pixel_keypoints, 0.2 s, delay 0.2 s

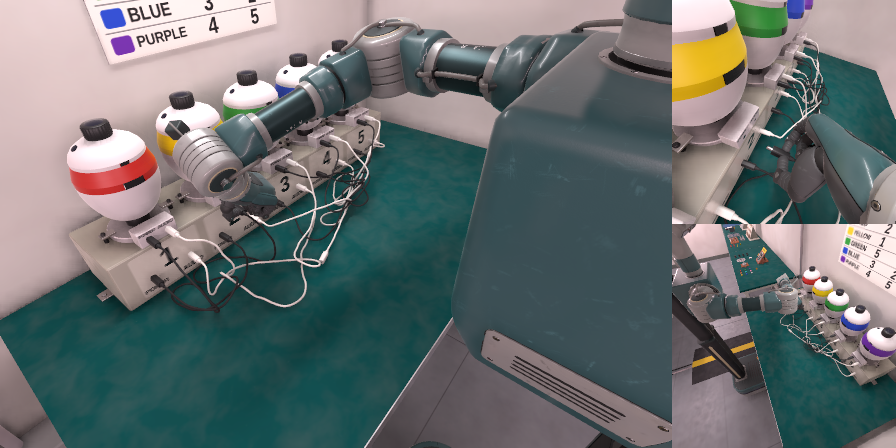R -182 -17 710, -33 62 71, 63 -42 65, 0, tips 18 35 106, 19 56 108, 7 45 62, -10 43 56, -22 42 51. Base. Camera 538, -3 -78 -62

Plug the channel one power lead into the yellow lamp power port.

R408417514394486513406478517t503523484i506477482m500499501r500500500l500500500 B500500500
